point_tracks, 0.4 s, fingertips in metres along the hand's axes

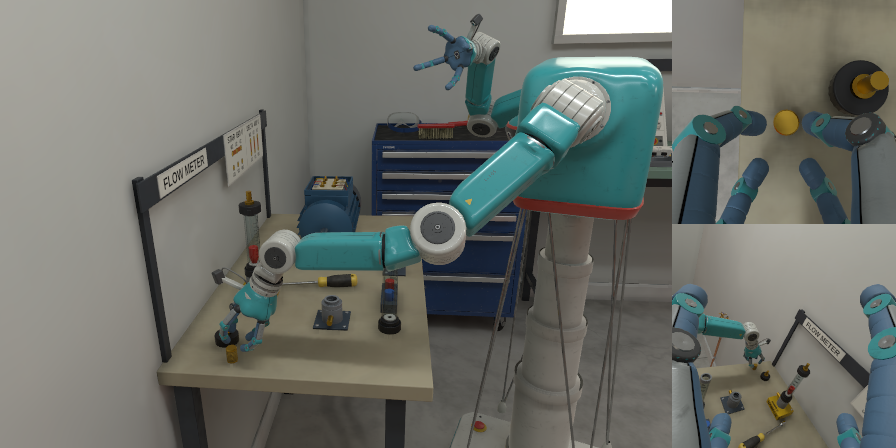R 257 -409 1252, -68 33 -65, -66 11 74, 126, tips 0 -73 123, 72 0 123, 0 72 123, -72 0 123. L -196 227 1027, -44 82 36, -57 -56 60, 39, tips 0 26 123, 26 0 123, 0 -26 123, -26 0 123. Base. Camera 628, -2 -94 -35
0: (464.7, 51.2, 1.331)
1: (464.8, 46.0, 1.198)
2: (416.4, 66.7, 1.307)
3 thumb: (0.000, -0.073, 0.123)
4 index: (0.072, 0.000, 0.123)
5 middle: (0.000, 0.072, 0.123)
6 ring: (-0.072, 0.000, 0.123)
10: (260.9, 289.3, 0.984)
11: (231.4, 325.7, 1.045)
12: (244.6, 346.0, 1.009)
13 thumb: (0.000, 0.026, 0.123)
14 index: (0.026, 0.000, 0.123)
15 middle: (0.000, -0.026, 0.123)
16 ring: (-0.026, 0.000, 0.123)
base: (0.000, 0.000, 0.000)

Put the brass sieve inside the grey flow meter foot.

0: (464.6, 51.2, 1.331)
1: (464.7, 46.0, 1.198)
2: (416.3, 66.7, 1.307)
10: (255.9, 302.5, 0.998)
11: (229.4, 341.5, 1.052)
12: (237.4, 354.2, 1.030)
13 thumb: (0.000, 0.013, 0.123)
14 index: (0.014, 0.000, 0.123)
15 middle: (0.000, -0.014, 0.123)
16 ring: (-0.014, 0.000, 0.123)
